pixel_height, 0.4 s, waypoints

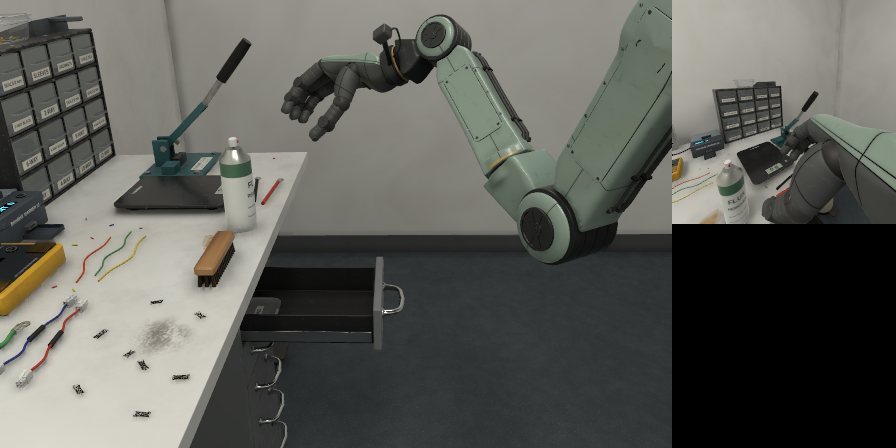R -64 254 1050, -67 72 -17, -49 -26 83, 73, tips 20 10 149, 27 102 150, 5 103 150, -16 103 145. Camera 709, -2 40 92, 100 4 0

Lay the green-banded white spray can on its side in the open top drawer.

R296138427485526519501t500500500i500500500m500500500r500500500
